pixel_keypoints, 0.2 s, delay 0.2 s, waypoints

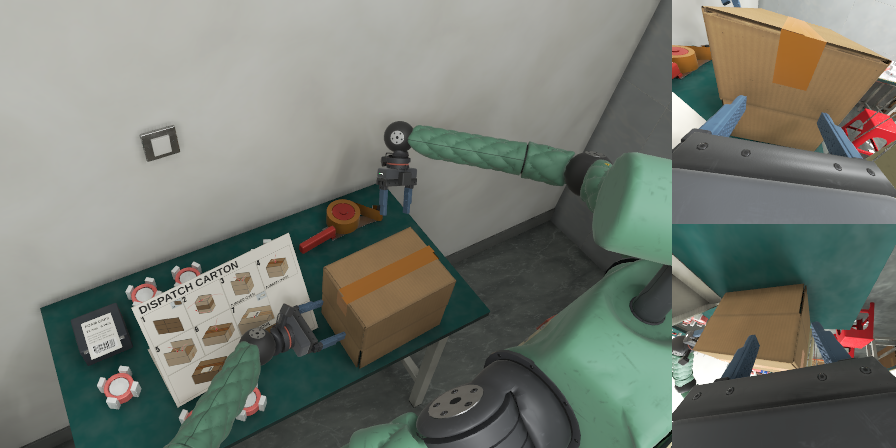R 170 -40 1602, -4 98 20, 84 -8 54, 74. L -17 247 1433, 82 -21 54, 53 66 -54, 100. Base. Camera 1375, 5 -65 -75

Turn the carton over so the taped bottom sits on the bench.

R576420505560479485578484503 L452664500505668500481616500 B500500500
